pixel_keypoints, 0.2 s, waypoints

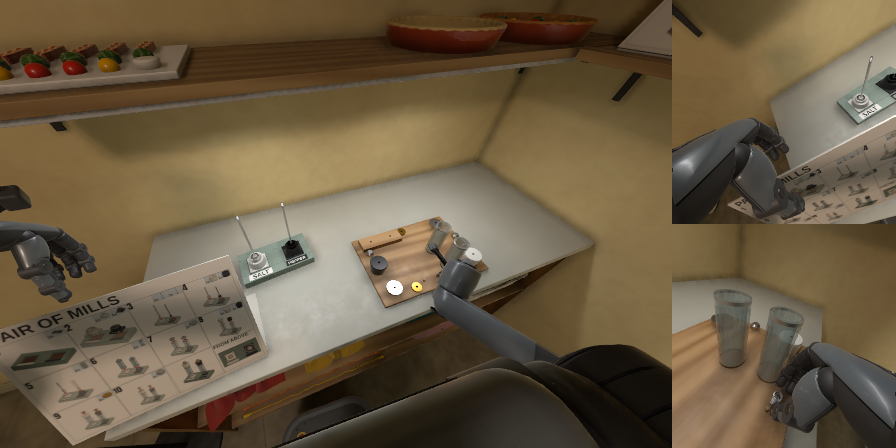R 355 160 721, -11 41 90, 94 -26 23, 21, tips 17 28 123, 25 66 124, 6 66 124, -13 40 67. L -448 93 380, 18 86 48, 50 34 -80, 59, tips 17 -9 124, 27 -85 125, 6 -85 125, -16 -85 121. Base. Head -16 47. Camera 678, 0 -68 -73

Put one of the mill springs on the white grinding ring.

R631561512603576512611572508t500505500i500495500m500495500r500500500 L176489502227599507246564496t500500500i500500500m500500500r500500500 B500500500
